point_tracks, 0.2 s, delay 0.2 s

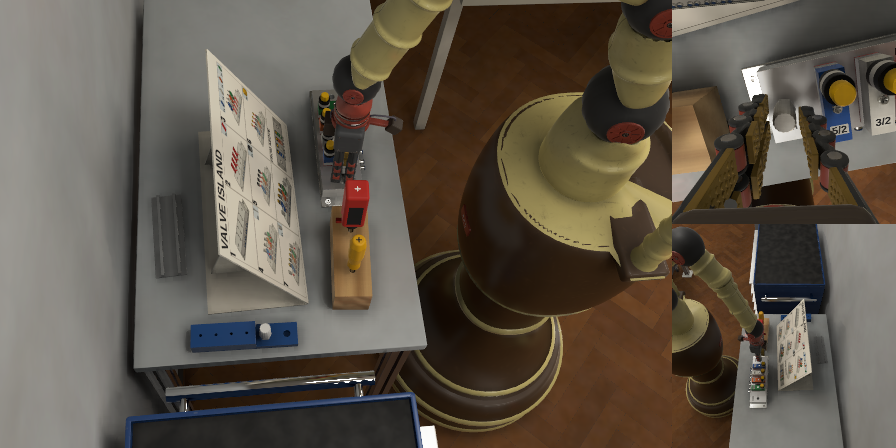R 15 -113 1406, -7 46 88, 7 -88 47, 27. Base. Camera 1280, 7 -46 -89
0: (347.7, 132.4, 1.300)
1: (341.5, 176.8, 1.395)
2: (343.1, 157.1, 1.417)
base: (0.000, 0.000, 0.000)

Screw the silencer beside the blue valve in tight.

0: (348.3, 132.2, 1.300)
1: (351.2, 174.0, 1.399)
2: (334.5, 159.6, 1.412)
